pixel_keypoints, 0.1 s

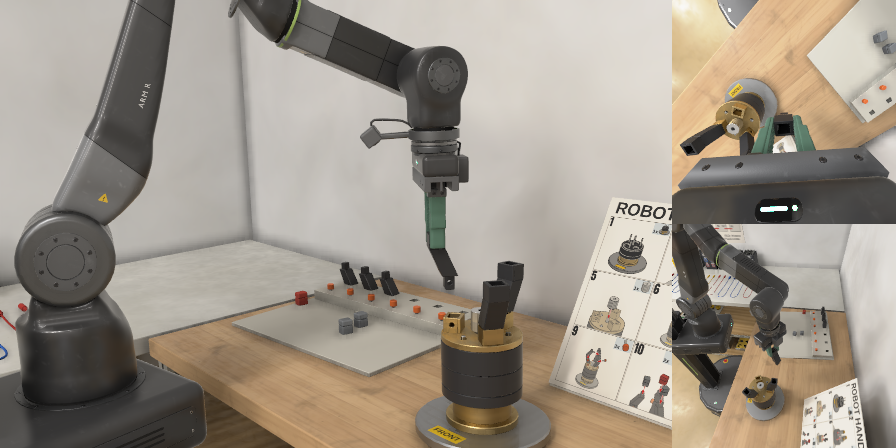R 140 18 1057, 4 98 20, -4 -20 98, 25. Base. Camera 466, -4 -98 -19

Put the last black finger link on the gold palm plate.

R599384451599520462601514440 B500500500
